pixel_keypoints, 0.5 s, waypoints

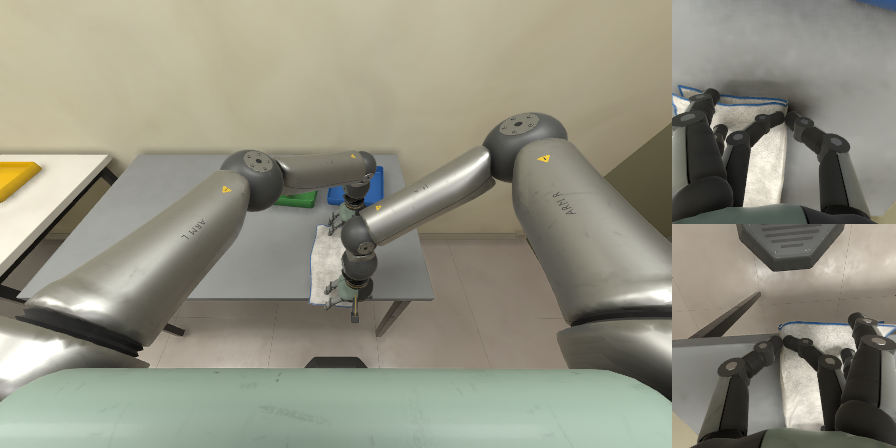R 50 222 665, 0 61 80, -100 0 0, 0, tips 0 -10 145, 23 78 145, 0 6 147, -23 78 145. L 56 13 824, 0 53 85, 100 1 0, 0, tips 0 10 145, 23 -78 145, 0 -6 147, -23 -77 145. Base. Head 0 53. Camera 692, 0 -60 -80

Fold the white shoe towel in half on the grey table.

R521586500523610500513610500t500485500i500512493m500513499r500512493 L518475500520504500511504500t500515500i500488494m500487499r500486493
